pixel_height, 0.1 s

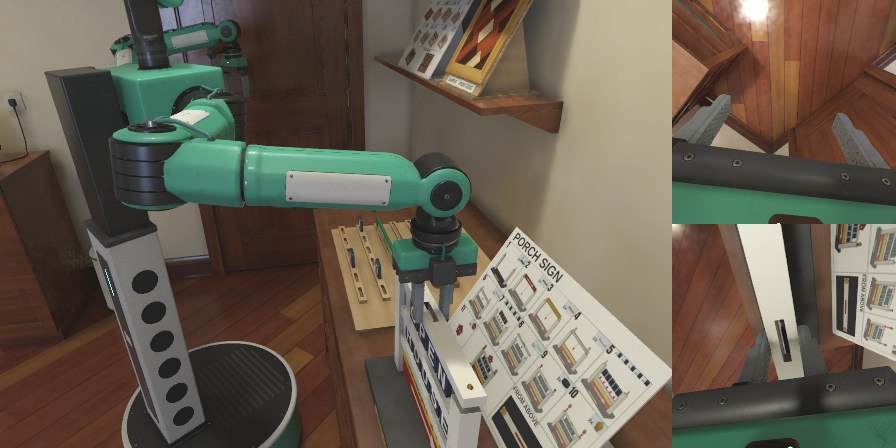R 124 427 546, 0 100 0, 99 0 12, 29. L -377 271 1684, 0 100 0, -67 0 74, 110. Base. Camera 705, -2 44 90, 100 5 0

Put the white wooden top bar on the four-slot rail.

R429314272500500500471 L237091434 B500500500
